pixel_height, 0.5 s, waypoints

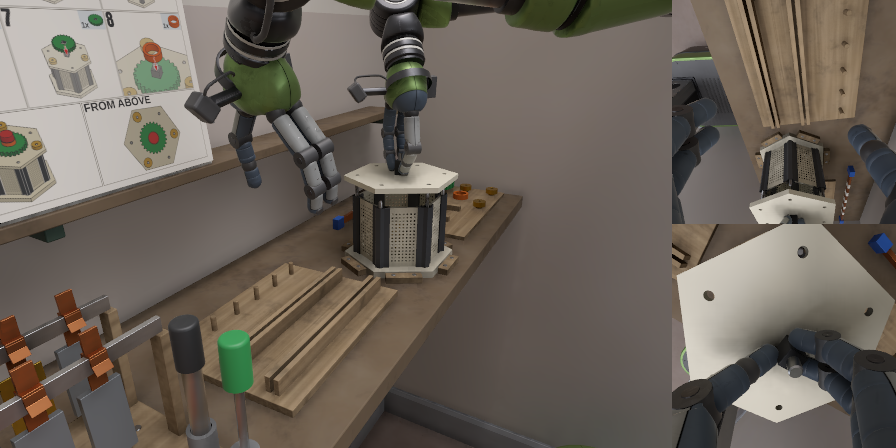R 99 185 728, -1 100 10, -20 -10 98, 9, tips 0 -12 144, 12 12 146, -12 14 146. L -61 149 502, 15 98 15, -72 0 69, 99, tips 0 59 146, 12 -58 147, -12 -57 147. Base. Camera 351, -1 36 93, 100 3 0

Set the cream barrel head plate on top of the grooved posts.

R401167158501501500491t500508497i500493497m500491497 L284184202500500500501t500500500i500500500m500500500 B500500500
